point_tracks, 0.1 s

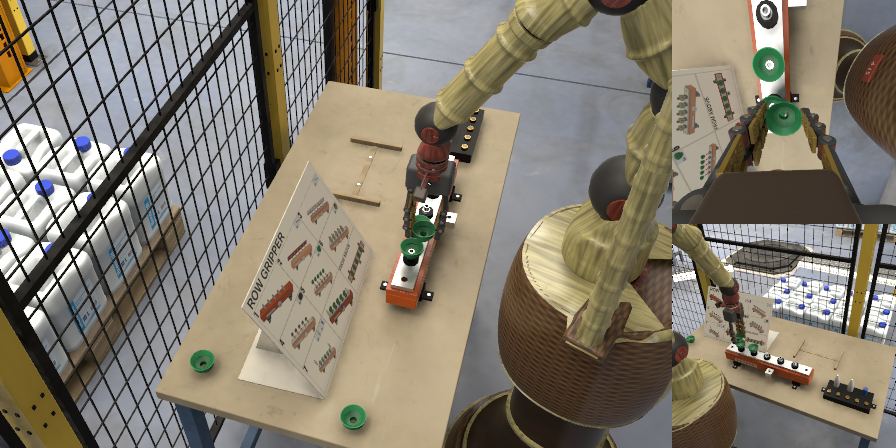R 190 8 1540, 1 70 71, 95 21 -22, 47. Base. Camera 2136, -2 -69 -72
0: (428.2, 185.1, 1.455)
1: (408.1, 223.2, 1.548)
2: (438.6, 229.9, 1.533)
base: (0.000, 0.000, 0.000)

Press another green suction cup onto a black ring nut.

0: (430.4, 163.2, 1.494)
1: (413.2, 201.5, 1.587)
2: (438.9, 206.9, 1.574)
